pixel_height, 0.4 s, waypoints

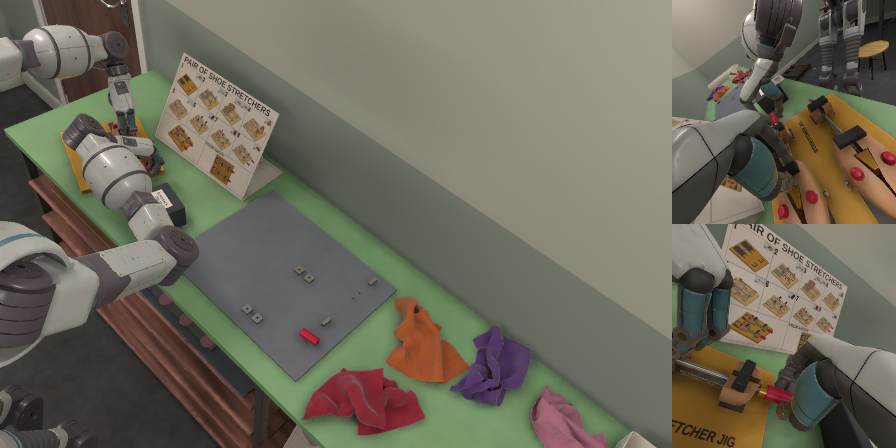R -431 1253 1291, 10 99 13, 92 -14 35, 15, tips 15 36 152, 33 70 154, 11 73 155. L -525 1226 1446, -1 100 1, -52 -1 85, 11, tips 21 -41 153, 33 -72 154, 9 -73 153. Base. Camera 1303, 9 74 67, 99 -13 0

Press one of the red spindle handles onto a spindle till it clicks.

R146169048500500500485t506535487i498486494m496481490 L125130068499500500489t506463485i498514495m499514494
